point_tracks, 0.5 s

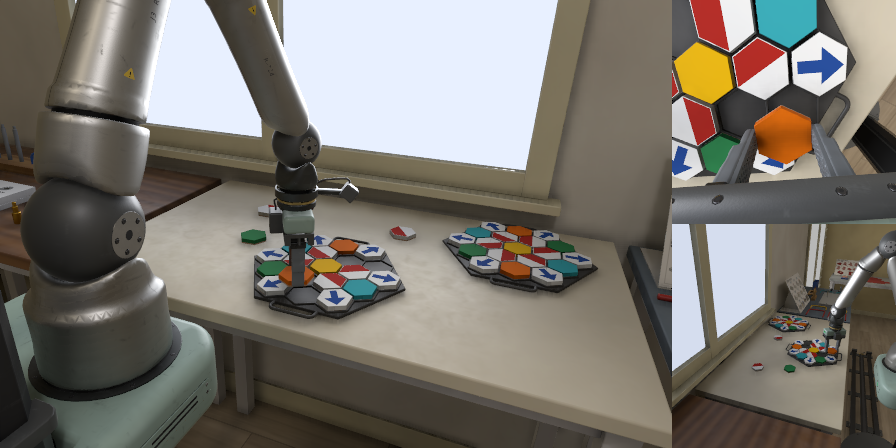R -68 80 834, -3 92 39, 16 39 -91, 53. Base. Camera 1295, 3 -92 -39
0: (295.6, 204.3, 0.787)
1: (293.7, 259.4, 0.867)
2: (297.3, 279.6, 0.801)
base: (0.000, 0.000, 0.000)

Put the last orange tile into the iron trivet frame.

0: (302.9, 209.1, 0.779)
1: (300.9, 265.2, 0.856)
2: (304.4, 283.7, 0.797)
